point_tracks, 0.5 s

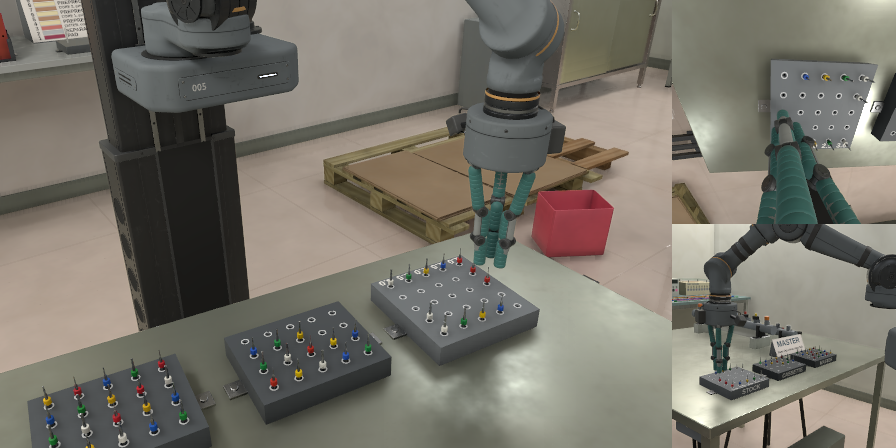R 210 41 803, 0 89 46, -29 44 -85, 15. Camera 484, -1 -89 -46
0: (500.7, 171.0, 0.748)
1: (490.4, 246.9, 0.818)
2: (488.7, 259.4, 0.789)

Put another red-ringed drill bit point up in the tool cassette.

0: (497.4, 194.8, 0.763)
1: (487.9, 267.3, 0.833)
2: (486.2, 280.4, 0.804)
